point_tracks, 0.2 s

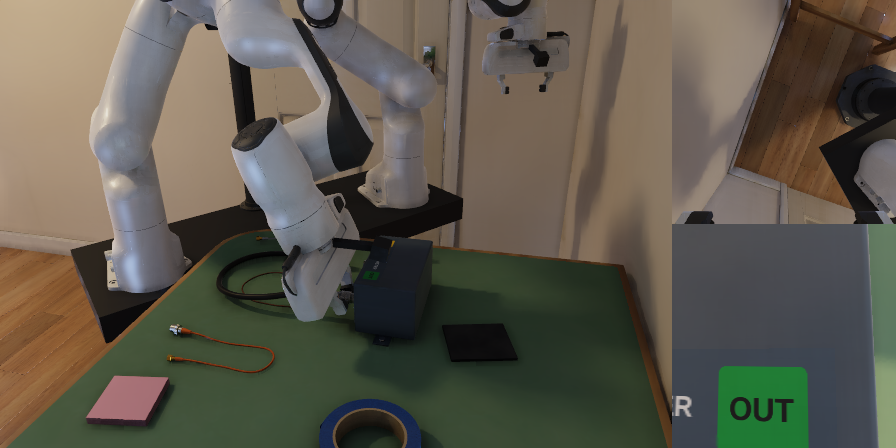R 12 110 828, 43 82 38, -30 53 -79, 27. L 456 -330 1325, 5 96 28, -100 6 -3, 80. Camera 495, -4 -90 -43
0: (307.3, 231.0, 0.782)
1: (347.2, 285.9, 0.846)
2: (338.1, 305.7, 0.809)
10: (525.6, 34.6, 1.292)
11: (503.0, 88.0, 1.323)
12: (543.8, 85.8, 1.326)

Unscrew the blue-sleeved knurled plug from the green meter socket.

0: (297.4, 248.0, 0.754)
1: (343.7, 288.5, 0.832)
2: (340.3, 300.0, 0.820)
10: (525.8, 34.7, 1.291)
11: (503.1, 88.1, 1.323)
12: (543.9, 85.9, 1.326)
